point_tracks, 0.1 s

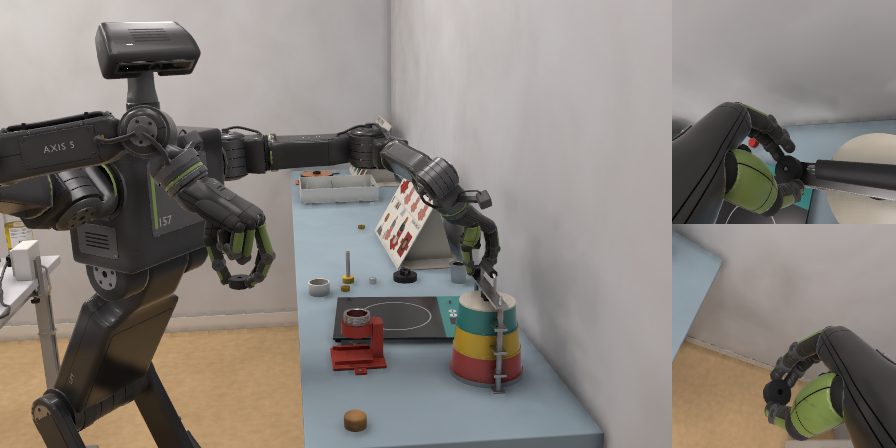R -129 69 972, 3 97 25, 98 1 -19, 21, tips 15 27 124, 24 63 126, 6 64 125, -11 43 56, -22 42 51. L 290 85 1470, 3 96 27, -79 19 -58, 28, tips 15 -25 125, 24 -69 125, 6 -67 126, -10 -40 65, -21 -39 60. Base. Camera 664, -3 -97 -26
0: (232.7, 186.7, 0.942)
1: (224.5, 273.8, 0.976)
2: (253.5, 274.6, 0.968)
3: (0.015, 0.027, 0.124)
4: (0.024, 0.063, 0.126)
5: (0.006, 0.064, 0.125)
6: (-0.011, 0.043, 0.056)
7: (-0.022, 0.042, 0.051)
10: (478.9, 207.9, 1.437)
11: (469.4, 267.6, 1.456)
12: (485.5, 262.4, 1.483)
13: (0.015, -0.025, 0.125)
14: (0.024, -0.069, 0.125)
15: (0.006, -0.067, 0.126)
16: (-0.010, -0.040, 0.065)
17: (-0.021, -0.039, 0.060)
base: (0.000, 0.000, 0.000)

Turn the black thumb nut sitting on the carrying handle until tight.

0: (232.4, 187.0, 0.942)
1: (229.6, 274.2, 0.974)
2: (248.0, 274.7, 0.969)
3: (0.018, 0.053, 0.116)
4: (0.022, 0.050, 0.121)
5: (0.006, 0.052, 0.120)
6: (-0.010, 0.042, 0.056)
7: (-0.022, 0.041, 0.051)
10: (478.8, 208.4, 1.437)
11: (472.2, 267.1, 1.461)
12: (482.2, 264.1, 1.477)
13: (0.017, -0.043, 0.119)
14: (0.023, -0.061, 0.123)
15: (0.006, -0.060, 0.122)
17: (-0.021, -0.039, 0.058)
